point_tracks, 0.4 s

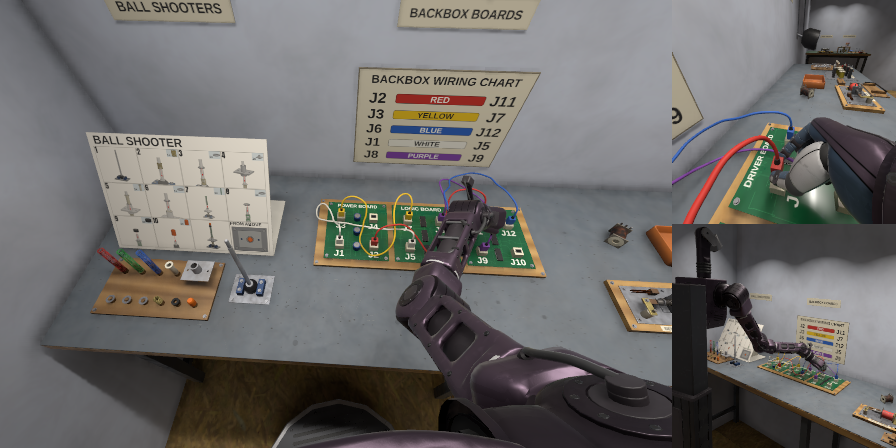R 384 -28 802, 8 -6 99, 99 13 -7, 4, tips 11 27 104, 15 50 106, 5 38 53, -9 36 47, -18 35 43. Base. Camera 1525, 0 -59 -81
0: (501.5, 213.7, 0.682)
1: (475.6, 211.7, 0.803)
2: (485.1, 212.9, 0.801)
3: (0.011, 0.027, 0.104)
4: (0.015, 0.050, 0.106)
5: (0.005, 0.038, 0.053)
6: (-0.009, 0.036, 0.047)
7: (-0.018, 0.035, 0.043)
base: (0.000, 0.000, 0.000)

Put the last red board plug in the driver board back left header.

0: (501.7, 215.3, 0.687)
1: (476.2, 214.1, 0.807)
2: (483.9, 215.0, 0.806)
3: (0.015, 0.048, 0.095)
4: (0.017, 0.026, 0.095)
7: (-0.018, 0.034, 0.044)
